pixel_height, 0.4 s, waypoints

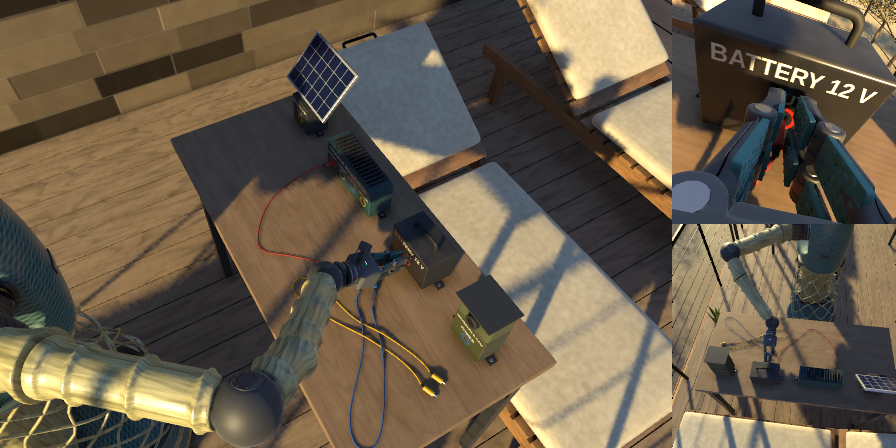R 171 1213 762, 82 35 45, 49 0 -87, 11. Base. Camera 1277, 1 81 59, 100 -1 0

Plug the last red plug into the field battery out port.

R400258064500500499489 B500500500
